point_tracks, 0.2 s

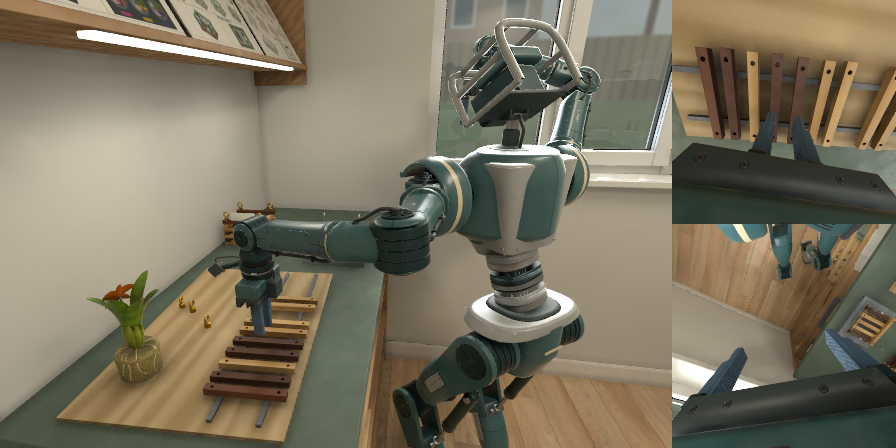R 450 -330 1176, 2 94 34, -89 17 -43, 110. L -155 213 786, 2 94 34, 26 -33 91, 24. Base. Camera 550, -2 -94 -34
0: (481.0, 78.5, 1.136)
1: (491.1, 118.0, 1.204)
2: (461.5, 120.0, 1.148)
10: (257.0, 272.9, 0.745)
11: (266.6, 317.5, 0.806)
12: (257.5, 329.6, 0.766)
base: (0.000, 0.000, 0.000)

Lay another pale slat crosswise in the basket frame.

0: (481.0, 78.4, 1.135)
1: (491.1, 118.0, 1.204)
2: (461.4, 120.0, 1.148)
10: (249.9, 290.9, 0.714)
11: (259.4, 335.8, 0.775)
12: (251.7, 349.6, 0.734)
